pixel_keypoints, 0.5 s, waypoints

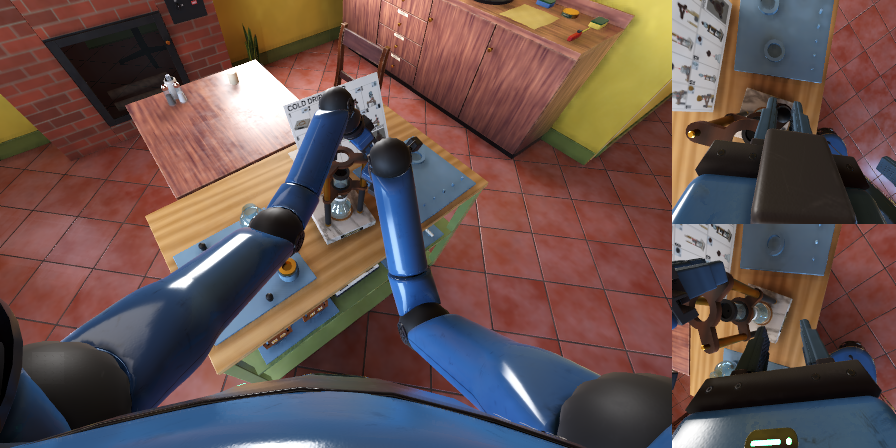R 118 -93 748, 10 11 99, 82 55 -14, 45. L 92 -213 839, 41 22 89, 58 69 -43, 22. Base. Head 3 57. Camera 917, 0 -54 -84

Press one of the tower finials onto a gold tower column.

R548425503 L515368527532401529527395518 B500500500 E500500
